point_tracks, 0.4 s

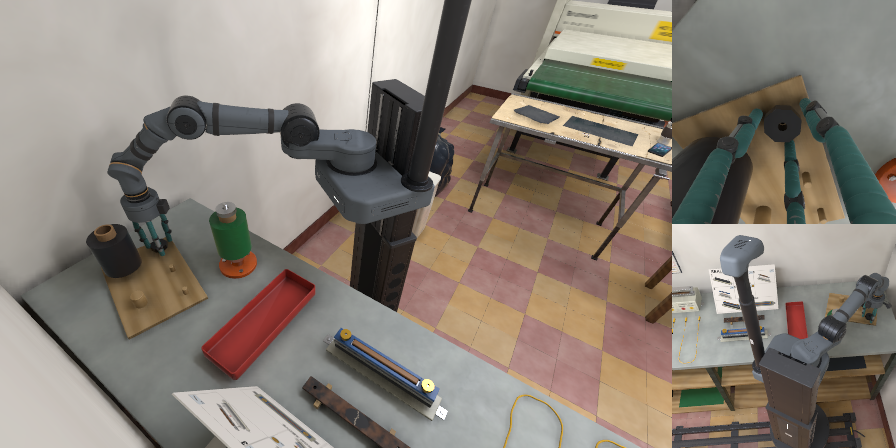R -588 69 1133, -3 75 66, 48 -56 67, 61. Base. Camera 847, 3 -75 -66
0: (146.5, 216.0, 1.054)
1: (148.0, 251.3, 1.105)
2: (168.4, 236.5, 1.160)
base: (0.000, 0.000, 0.000)

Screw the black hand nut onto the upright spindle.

0: (146.5, 216.2, 1.054)
1: (153.1, 247.6, 1.119)
2: (163.5, 240.1, 1.146)
